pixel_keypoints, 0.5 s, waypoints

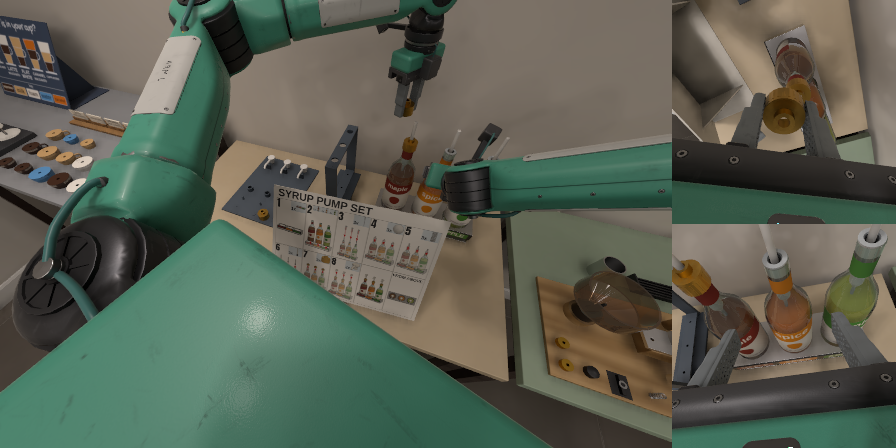R 267 -115 573, 26 -28 93, 95 27 -18, 90. L 165 -274 567, 0 59 81, 77 -51 37, 36. Base. Head 35 54. Camera 691, 0 -58 -82

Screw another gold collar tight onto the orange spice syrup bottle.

R621435499 L643226426618319432617326448 B500500500
